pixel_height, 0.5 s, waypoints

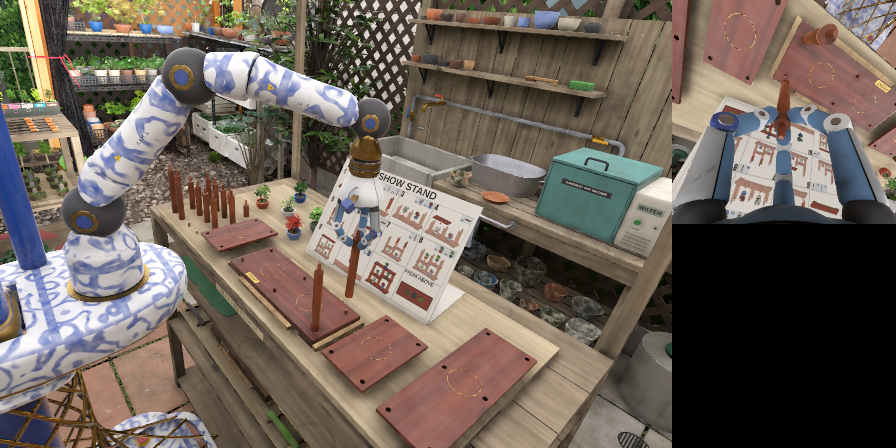R 76 410 725, 0 100 -1, -64 1 77, 13, tips 0 -16 145, 12 7 144, -12 7 144. Base. Camera 640, 4 46 89, 100 -8 0

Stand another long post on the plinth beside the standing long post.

R352254196497500498487t500513494i484491490m515489490 B500500500
